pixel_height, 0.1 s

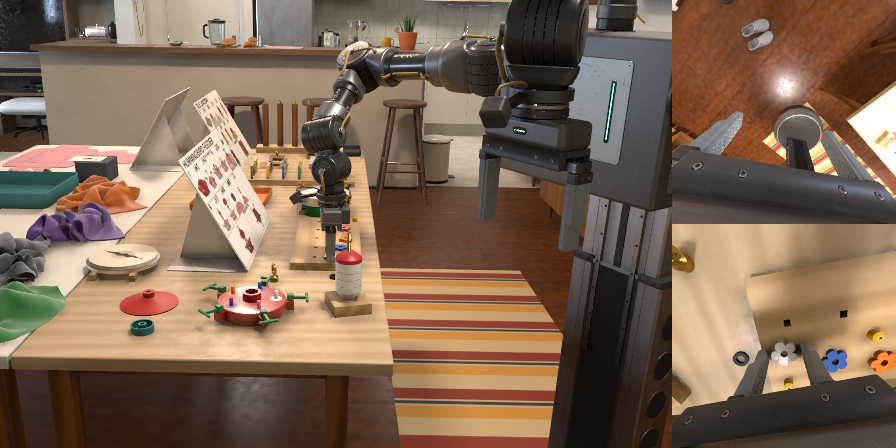R -5 562 1514, 0 100 0, -5 0 100, 45. L 216 228 717, 0 100 0, -52 0 85, 110. Base. Camera 597, 0 31 95, 100 -2 0

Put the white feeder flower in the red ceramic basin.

R329252035500500499460 L524222370 B500500500
